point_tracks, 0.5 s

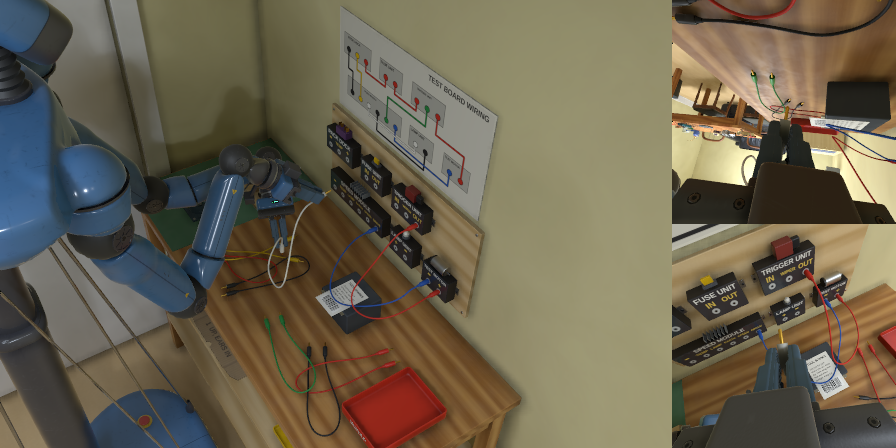R -47 -68 1654, 77 31 56, 26 66 -71, 10. L -145 50 1848, 17 98 -9, 97 -15 17, 10. Base. Camera 1437, 0 -73 -68
0: (273.7, 176.5, 1.587)
1: (313.6, 190.0, 1.665)
2: (316.7, 198.1, 1.644)
10: (272.9, 197.6, 1.858)
11: (285.8, 241.2, 1.850)
12: (274.4, 243.0, 1.845)
base: (0.000, 0.000, 0.000)

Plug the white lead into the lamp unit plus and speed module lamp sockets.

0: (298.2, 216.0, 1.635)
1: (325.7, 233.5, 1.728)
2: (329.1, 238.7, 1.715)
10: (290.8, 185.2, 1.834)
11: (296.3, 229.6, 1.862)
12: (288.7, 229.9, 1.861)
